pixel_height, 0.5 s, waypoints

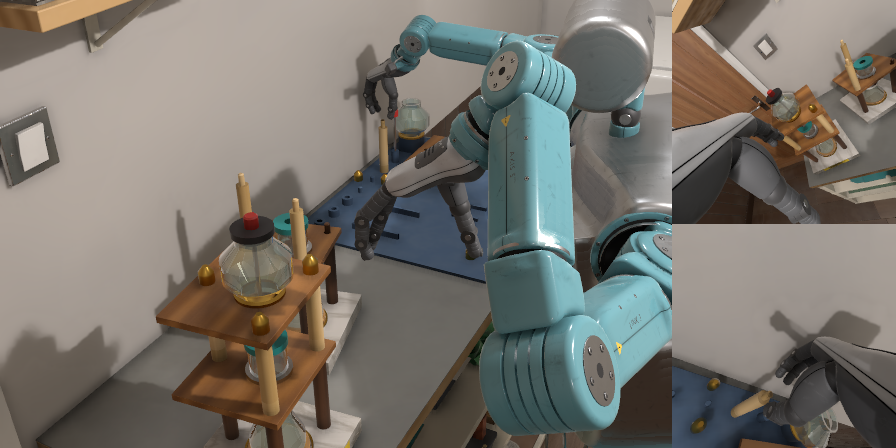R 69 713 1766, -1 100 0, -63 -1 77, 37, tips 15 21 125, 24 73 125, 6 73 125. L 69 477 776, 0 100 0, 99 0 -16, 96, tips 15 12 123, 21 -106 124, 4 -106 125. Base. Camera 878, -3 50 87, 100 6 0

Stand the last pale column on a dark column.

R382129117500500499485t500509500i500492500m500494500 L420245401 B500500500
